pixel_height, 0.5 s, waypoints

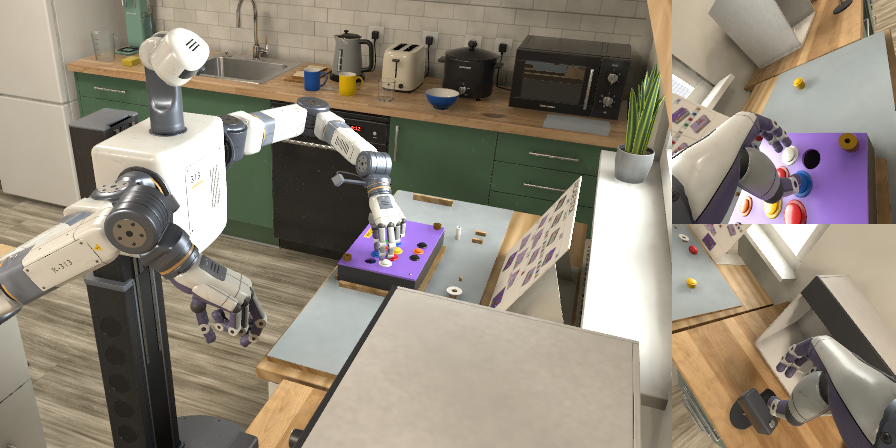R -144 580 782, 0 100 0, 100 0 5, 35, tips 15 22 124, 23 72 126, 6 72 125, -10 41 66, -21 39 60. L 133 795 1432, 4 99 -13, -26 14 95, 39, tips 16 -19 124, 24 -74 125, 6 -74 125, -10 -40 66, -21 -40 59. Camera 897, 1 45 89, 100 -2 0

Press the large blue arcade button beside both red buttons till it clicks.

R227334317500500500501t501499501i500501500m500500500r500500500l500500500 L380259077500500500499t499499500i500500500m500500500r500500500l500501501
